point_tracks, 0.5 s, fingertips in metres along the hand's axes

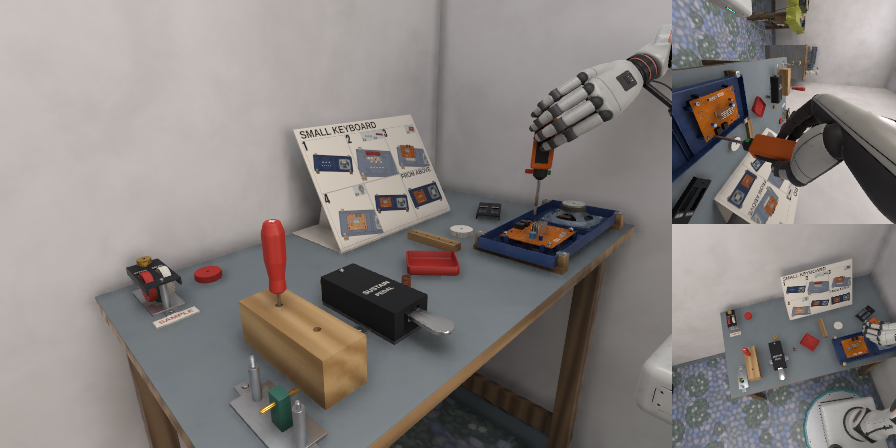R 460 -183 880, -63 45 63, -56 29 -77, 36, tips 17 35 177, 30 91 177, 6 93 177, -17 93 173, -39 99 155. Camera 364, -4 -94 -33
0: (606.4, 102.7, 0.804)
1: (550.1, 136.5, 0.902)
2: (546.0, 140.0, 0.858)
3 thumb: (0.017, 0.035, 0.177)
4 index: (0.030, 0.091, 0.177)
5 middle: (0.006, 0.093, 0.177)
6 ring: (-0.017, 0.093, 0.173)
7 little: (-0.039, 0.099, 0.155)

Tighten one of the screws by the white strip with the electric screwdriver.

0: (651.0, 98.3, 0.734)
1: (588.8, 135.0, 0.837)
2: (582.0, 137.3, 0.810)
3 thumb: (0.018, 0.068, 0.167)
4 index: (0.029, 0.077, 0.173)
5 middle: (0.006, 0.087, 0.175)
6 ring: (-0.017, 0.085, 0.170)
